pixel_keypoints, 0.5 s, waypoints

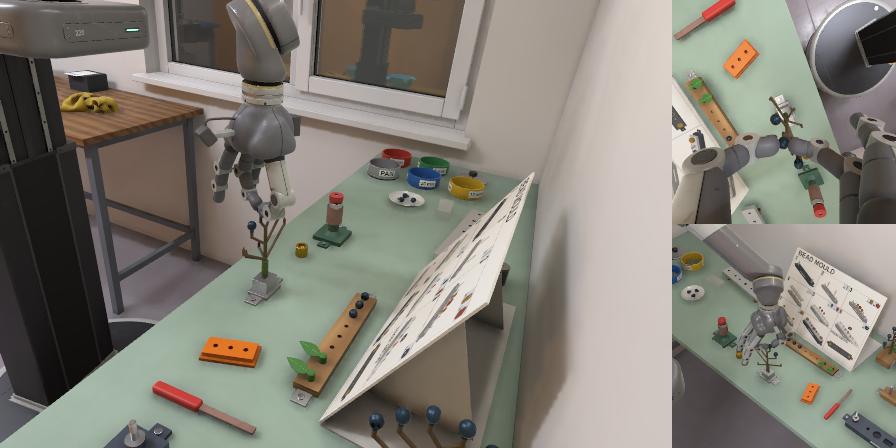R -123 -22 719, -9 88 47, -61 -42 67, 9, tips 0 -17 158, 30 94 176, 0 15 159, -30 95 176. Camera 494, 9 -88 -46

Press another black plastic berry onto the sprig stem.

R423378495426487502420479493t500503498i500500500m500496498r500500500
